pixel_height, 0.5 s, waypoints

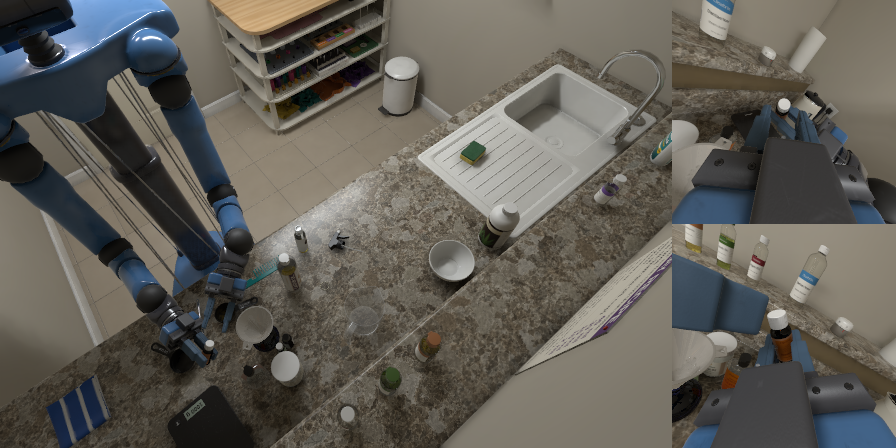R -357 943 195, 75 7 -65, -49 -60 -63, 23. L -337 904 261, -17 12 -98, -92 -37 11, 37. Base. Camera 1215, -4 86 52, 100 4 0

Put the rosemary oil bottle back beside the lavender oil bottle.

R206356272500500500494 L209342304500500499500
